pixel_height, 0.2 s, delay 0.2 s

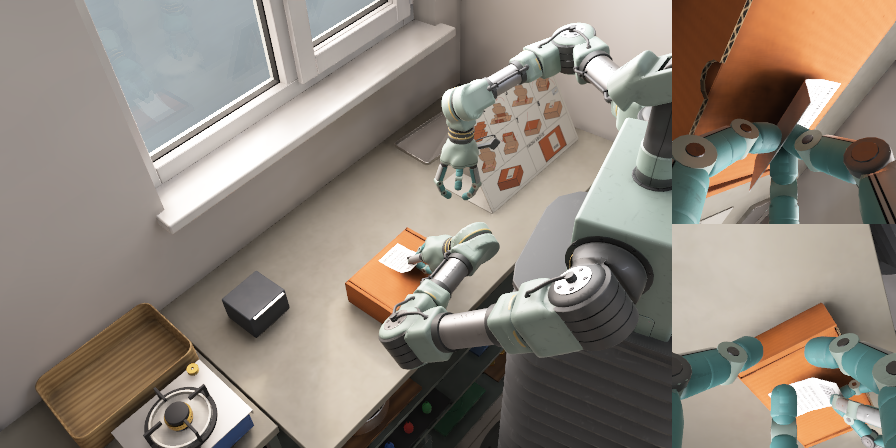R 161 1088 1181, -6 99 -12, -21 -13 -97, 31, tips 0 -24 147, 20 12 146, -20 11 146. L 47 1181 1049, -51 71 49, -86 -35 -38, 1, tips 0 7 146, 9 -5 145, -6 -4 145. Base. Camera 1291, -9 70 71, 99 13 0

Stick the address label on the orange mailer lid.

R456190203500500500501t500500500i500500500m500500500 L418264098500500500499t500496498i497501498m503502498 B500500500
